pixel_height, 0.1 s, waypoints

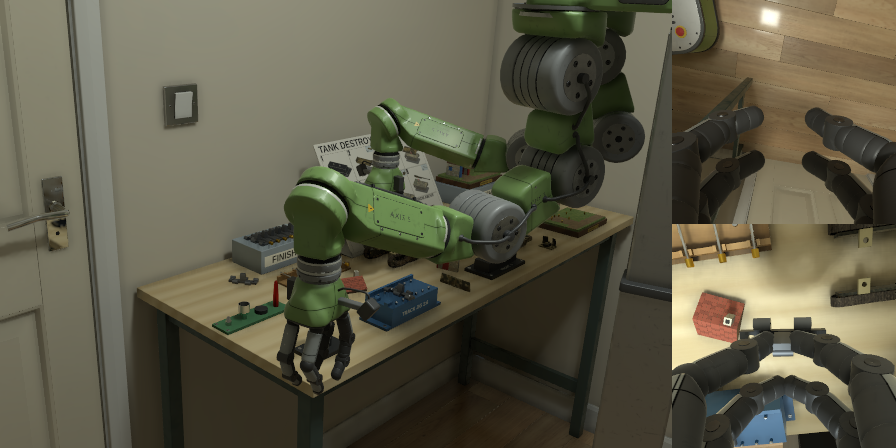R 123 532 1519, 0 100 0, 76 0 65, 6, tips 18 -12 146, 18 10 146, -18 5 145, -18 -5 145. L -10 522 868, 0 100 0, -55 0 -83, 29, tips 18 22 146, 18 -23 147, -18 -22 146, -18 22 146. Base. Camera 658, 1 33 95, 100 -3 0

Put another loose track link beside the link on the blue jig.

R381228126500500500494t500517491i500477488m500479488r500521488 L315373136500501501501t500499500i500499500m500501500r500499500 B500501500
